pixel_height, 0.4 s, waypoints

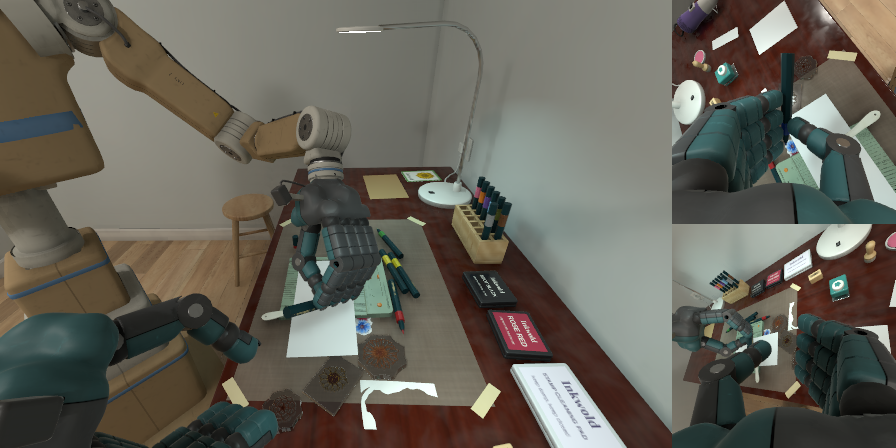R -109 281 164, 72 56 40, 2 57 -82, 36, tips 0 -33 180, 43 29 184, 14 29 184, -14 29 184, -43 29 184. L -16 348 363, 3 81 -58, -81 36 46, 5, tips 0 19 178, 43 -12 182, 14 -12 182, -14 -12 182, -43 -12 182. Camera 485, -1 52 85, 100 2 0

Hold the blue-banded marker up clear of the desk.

R229384204500500500499t500500500i500500500m500500500r500500500l500500500 L309311139483456537495t500484493i500508497m500508497r500508497l500507497
